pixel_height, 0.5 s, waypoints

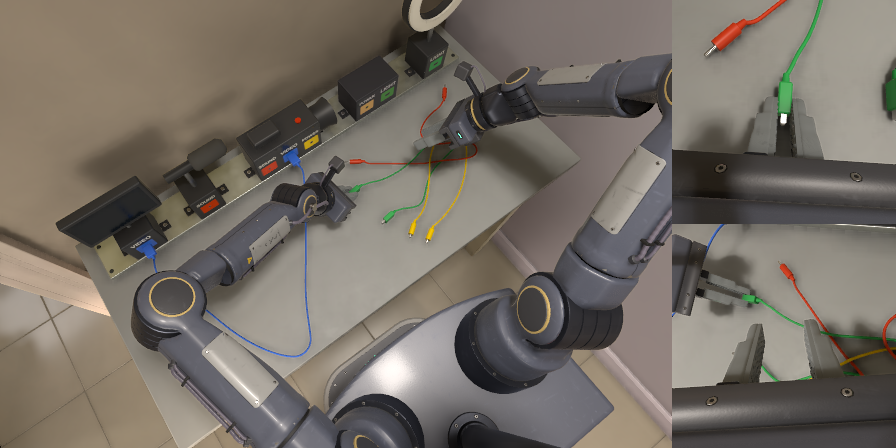R 155 802 491, -67 74 7, 46 34 82, 34. L -3 936 429, 48 77 43, 67 0 -74, 10. Base. Camera 954, -4 94 35, 100 4 0

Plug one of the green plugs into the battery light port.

R416155175492482507500 L349192018500500500490 B500500500
